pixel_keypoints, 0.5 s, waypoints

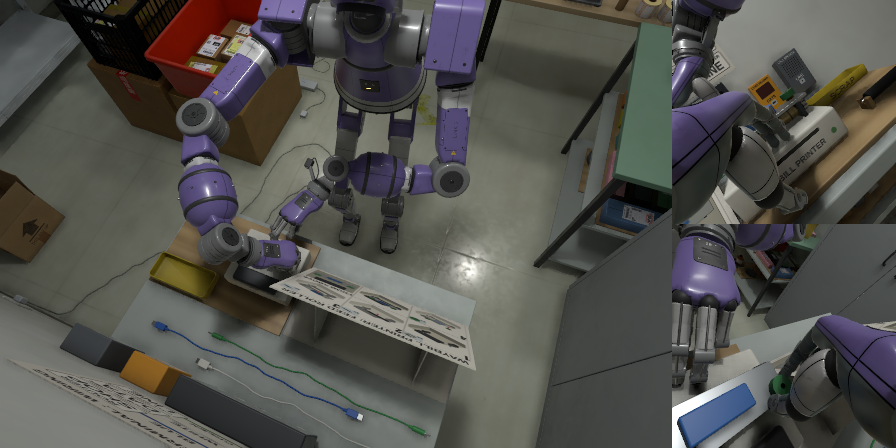R -122 99 1055, 7 46 89, 99 -17 1, 11, tips 16 30 124, 16 66 125, 6 44 63, -10 42 56. L -135 27 1156, -30 73 61, 62 -34 71, 60, tips 15 -9 124, 24 -85 126, 6 -84 125, -10 -40 66. Base. Camera 1086, -6 -45 -89

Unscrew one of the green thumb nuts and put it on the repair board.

R441529499447562497454555501t500510497i501491497m500500501r500500500 L460464504458508501442521511t500500500i500500500m499509500r500500500 B500500500
